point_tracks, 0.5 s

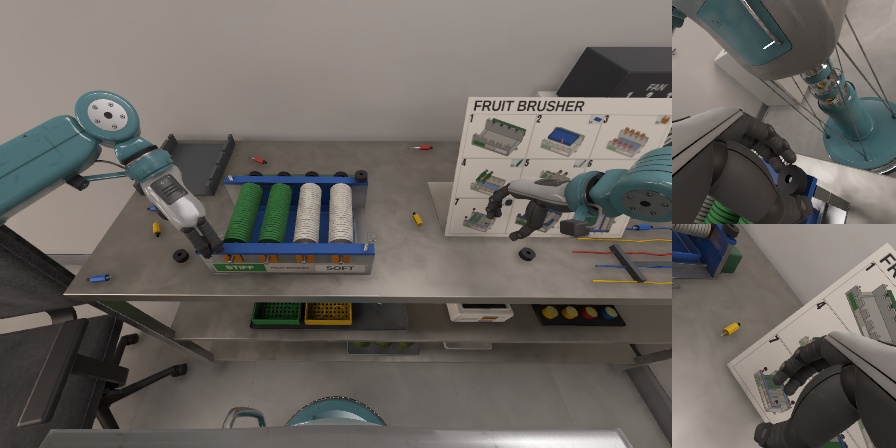R 339 -1 516, 0 62 79, -29 -75 59, 42, tips 15 18 124, 24 76 125, 6 75 125. L -247 34 475, 0 62 78, -80 -47 37, 36, tips 16 -21 125, 24 -72 126, 7 -72 125. Base. Head 0 52. Camera 1357, 0 -62 -78
0: (541.9, 177.0, 0.421)
1: (515.1, 234.6, 0.497)
2: (493.9, 211.1, 0.534)
3: (0.015, 0.018, 0.124)
4: (0.024, 0.076, 0.125)
5: (0.006, 0.075, 0.125)
10: (168.0, 195.5, 0.381)
11: (191.7, 233.9, 0.485)
12: (210.4, 249.1, 0.465)
13: (0.016, -0.021, 0.125)
14: (0.024, -0.072, 0.126)
15: (0.007, -0.072, 0.125)
base: (0.000, 0.000, 0.000)
head: (-0.002, 0.901)

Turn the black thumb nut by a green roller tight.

0: (542.0, 177.0, 0.421)
1: (515.1, 234.5, 0.497)
2: (494.0, 211.1, 0.534)
4: (0.024, 0.075, 0.125)
5: (0.006, 0.076, 0.126)
10: (167.1, 195.7, 0.380)
11: (185.6, 240.8, 0.475)
12: (215.8, 241.7, 0.474)
